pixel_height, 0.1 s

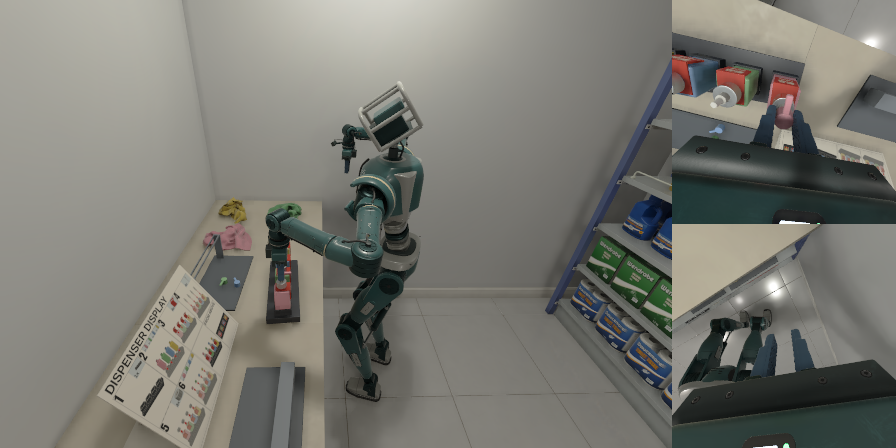R 81 602 1628, -1 100 0, 21 0 98, 22. L -160 689 844, 0 100 -1, 11 -1 -99, 23. Base. Camera 883, 2 50 87, 100 -4 0

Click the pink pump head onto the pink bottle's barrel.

R346169281 L280272200500500500491 B500500500
